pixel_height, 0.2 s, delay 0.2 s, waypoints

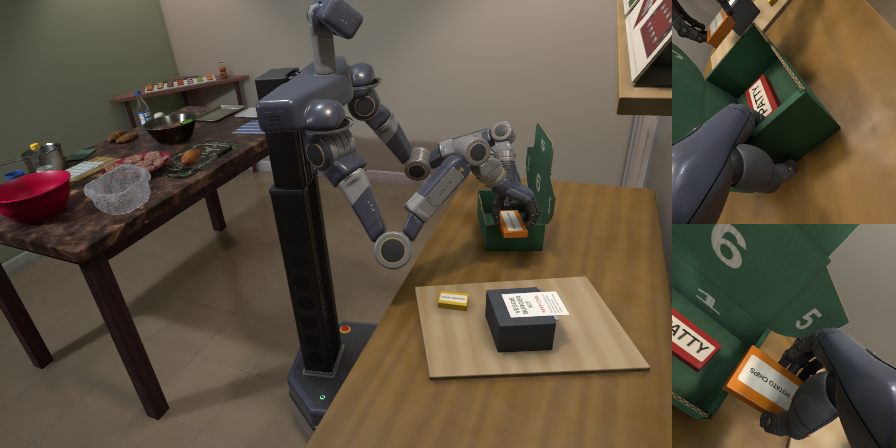R 390 630 1070, 0 100 0, 100 0 -7, 52, tips 16 8 124, 21 76 125, 4 75 125, -13 75 122, -27 71 109. L 447 735 1335, 4 100 -5, 21 4 98, 6, tips 16 -41 124, 21 -62 125, 4 -61 125, -13 -62 121, -28 -63 109. Base. Camera 752, -5 48 87, 99 11 0

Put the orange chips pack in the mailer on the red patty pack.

R508202123500497500486t500514499i500492499m500495499r500498499l500500500 L501208012501500500494t501495499i500502500m500501500r500501500l500499500 B500501500
